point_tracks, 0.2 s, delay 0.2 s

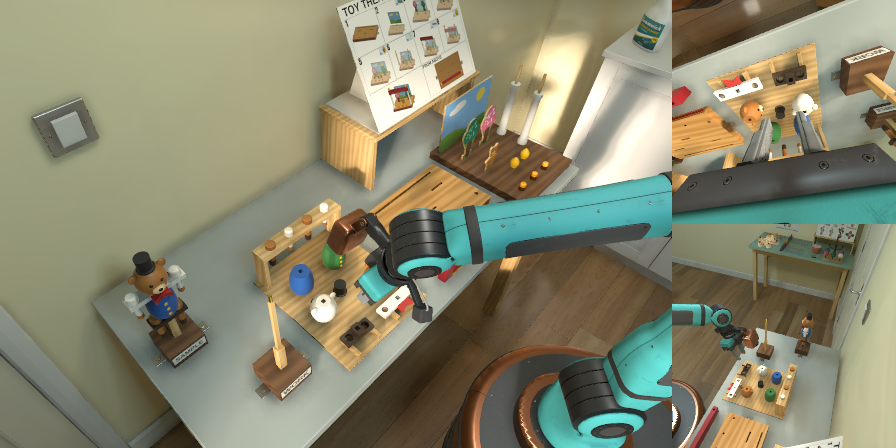R 67 123 875, -24 43 87, -76 48 -44, 34. Camera 875, 0 -69 -73
0: (394.3, 267.3, 0.770)
1: (382.1, 282.0, 0.887)
2: (360.8, 297.9, 0.863)

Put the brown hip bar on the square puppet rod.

0: (397.4, 315.2, 0.802)
1: (379.2, 316.8, 0.920)
2: (358.9, 333.2, 0.896)
